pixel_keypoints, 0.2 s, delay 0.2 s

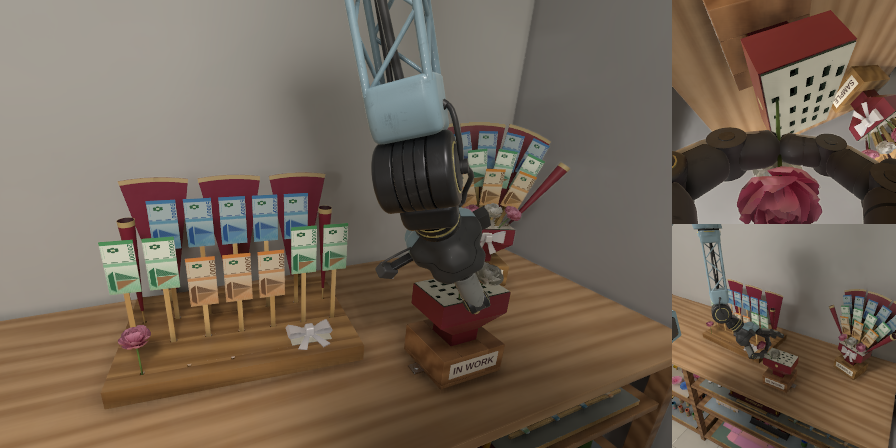R 204 91 600, 42 53 74, -27 -71 65, 0, tips 0 -14 157, 30 94 177, 0 5 159, -30 95 176. Base. Camera 490, 3 -94 -33

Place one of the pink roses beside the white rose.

R610536513625593514619579513t500508496i500500500m500485491r500500500 B500500500
